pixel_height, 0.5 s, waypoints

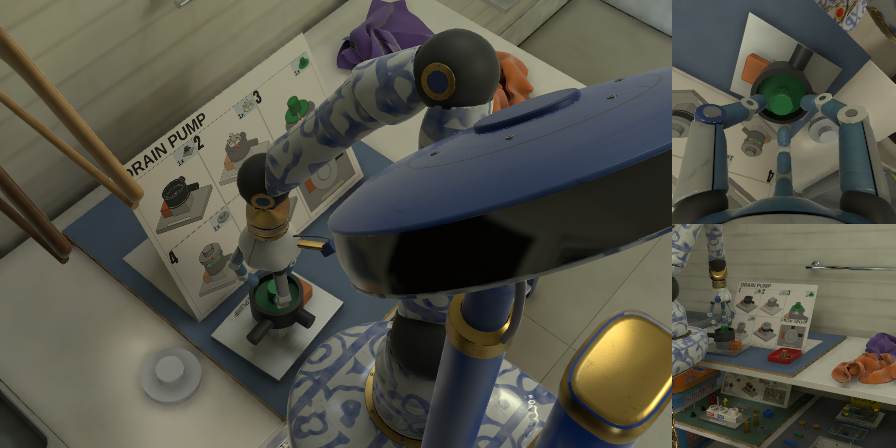R -78 1215 782, 0 100 1, -62 1 -78, 45, tips 0 -31 146, 26 15 146, -26 15 147. Base. Camera 1355, 1 80 59, 100 -2 0

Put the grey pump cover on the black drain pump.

R213309138499432500515t500493500i507503500m493503500 B500500500
